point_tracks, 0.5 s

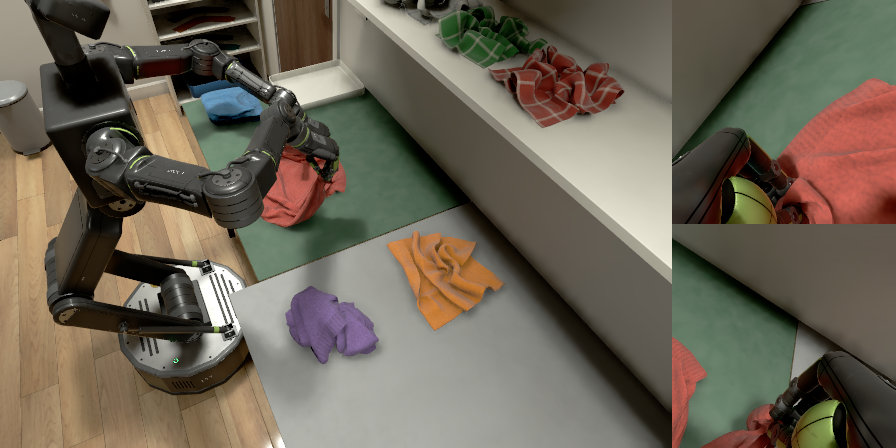R -34 -142 1184, -1 65 76, 97 -19 17, 0, tips 16 38 123, 21 51 125, 3 45 124, -13 47 122, -28 49 109. L -58 -230 1485, -1 65 76, -100 4 -4, 0, tips 16 -31 123, 21 -45 124, 4 -44 124, -12 -46 122, -27 -88 110. Base. Camera 1803, 0 -65 -76
0: (321.3, 133.2, 1.093)
1: (318.4, 170.3, 1.183)
2: (325.7, 169.0, 1.186)
3: (0.016, 0.038, 0.123)
4: (0.021, 0.051, 0.125)
5: (0.003, 0.045, 0.124)
6: (-0.013, 0.047, 0.122)
7: (-0.028, 0.049, 0.109)
10: (316.7, 124.3, 1.394)
11: (314.6, 153.9, 1.485)
12: (320.6, 153.7, 1.486)
13: (0.016, -0.031, 0.123)
14: (0.021, -0.045, 0.124)
15: (0.004, -0.044, 0.124)
16: (-0.012, -0.046, 0.122)
17: (-0.027, -0.088, 0.110)
base: (0.000, 0.000, 0.000)

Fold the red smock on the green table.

0: (321.3, 133.2, 1.093)
1: (318.4, 170.2, 1.182)
2: (325.8, 169.0, 1.186)
3: (0.018, 0.058, 0.114)
4: (0.020, 0.039, 0.120)
5: (0.004, 0.040, 0.121)
7: (-0.028, 0.050, 0.109)
10: (316.7, 124.3, 1.394)
11: (306.2, 154.1, 1.483)
12: (328.9, 153.4, 1.487)
13: (0.015, -0.011, 0.124)
14: (0.021, -0.082, 0.126)
15: (0.004, -0.081, 0.125)
16: (-0.014, -0.077, 0.123)
17: (-0.028, -0.085, 0.109)
